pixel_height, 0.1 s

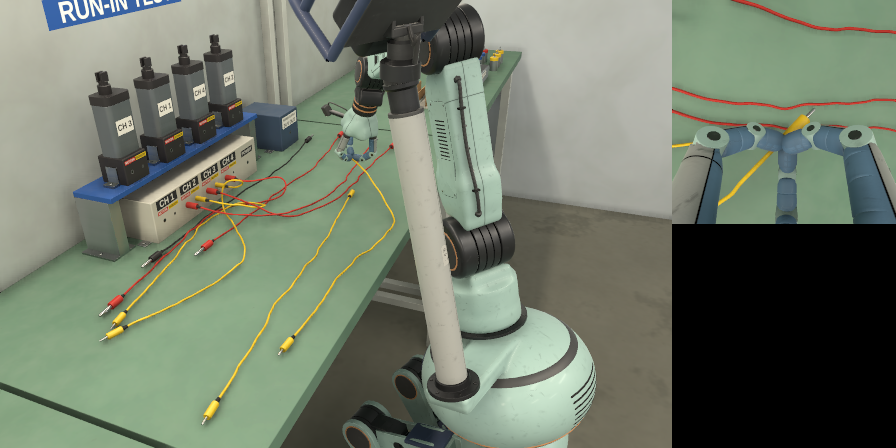R 24 559 1373, -21 94 26, 74 -2 67, 0, tips 0 -8 132, 7 3 128, -5 7 133. Base. Camera 631, -1 48 88, 100 3 0

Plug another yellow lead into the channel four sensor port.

R326160071499474510499t500512491i490496493m516487483 B500500500
